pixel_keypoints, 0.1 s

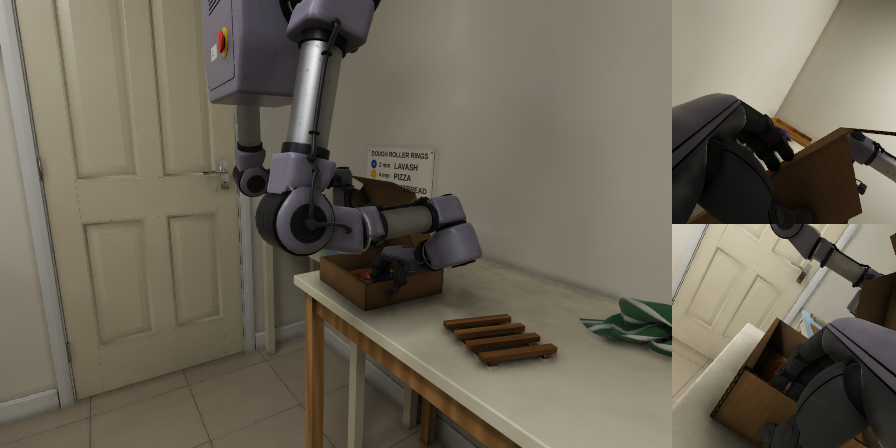R 107 141 839, -29 82 50, -46 -57 68, 28, tips 15 25 124, 22 68 125, 5 68 125, -13 68 122, -33 69 109. L 97 -47 1043, -11 45 -89, -93 26 25, 45, tips 15 -17 124, 23 -77 125, 5 -77 125, -13 -77 122, -34 -77 110. Base. Camera 370, 2 -98 -22

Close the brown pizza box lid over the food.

R567518494554593492540569497t500500500i500500500m500500500r500501500l501500500 L534450500523477499542470501t500500500i500501500m500501500r500500500l500500500
